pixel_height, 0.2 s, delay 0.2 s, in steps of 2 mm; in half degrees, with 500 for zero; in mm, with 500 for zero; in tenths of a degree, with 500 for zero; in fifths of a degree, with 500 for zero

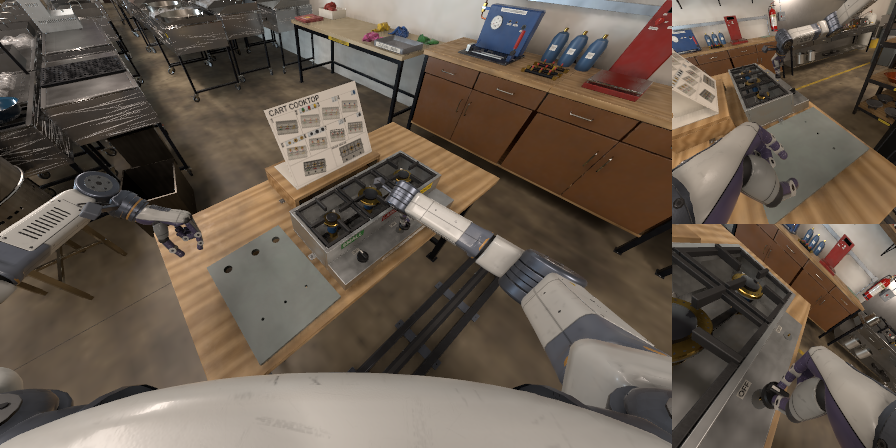R 250 617 496, 1 100 0, 78 -1 62, 2, tips 15 34 125, 16 56 126, 7 45 63, -10 42 56, -22 42 51. L -390 512 317, 24 87 -44, -88 0 -47, 17, tips 15 -24 124, 15 -69 126, 6 -43 74, -10 -40 66, -21 -39 60. Base. Head 0 52. Camera 1524, 0 79 62, 100 0 0

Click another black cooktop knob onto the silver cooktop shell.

R403221450501500501498t501510497i501491497m500499500r500500500l500500500 L189248506500500500501t500500500i500500500m500500500l500500500 B500500500
